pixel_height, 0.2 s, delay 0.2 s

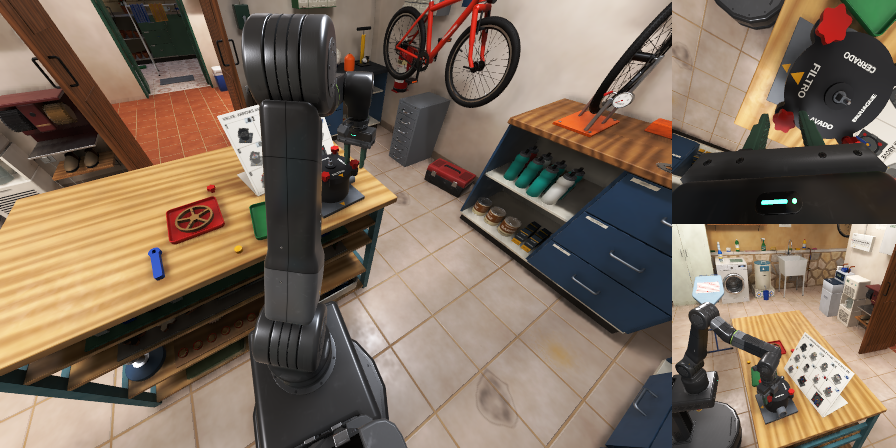R 63 425 666, 0 100 0, -90 0 44, 42. Base. Camera 586, 0 74 67, 100 0 0

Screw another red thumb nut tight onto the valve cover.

R353161160500392500500
